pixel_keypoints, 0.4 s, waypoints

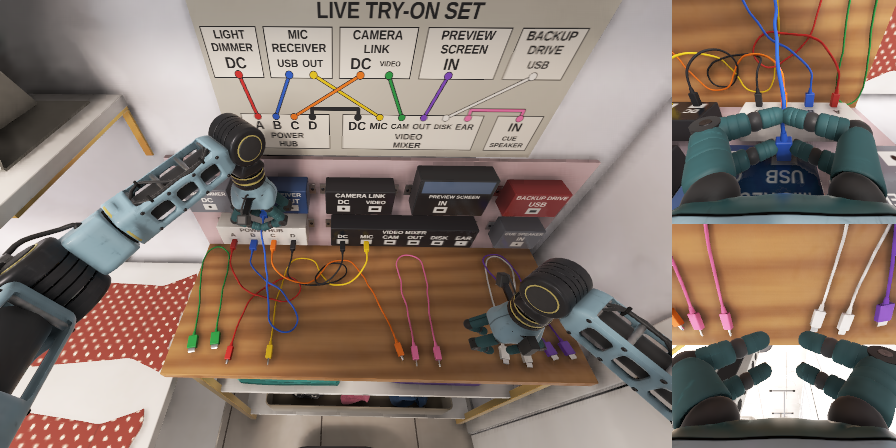R 315 239 580, 0 67 74, 100 1 -1, 24, tips 19 -20 109, 19 21 109, -19 20 109, -19 -21 109. L -158 1 638, 0 62 79, -100 -2 1, 0, tips 19 5 109, 19 -7 109, -19 -13 108, -19 13 108. Base. Head 0 49. Camera 670, 0 -66 -75

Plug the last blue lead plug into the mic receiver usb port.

R683638500643676500668676500t500500500i500500500m500500500r500500500 L415441499423499499432500499t500490491i500515486m500514489r500486490 B500500500
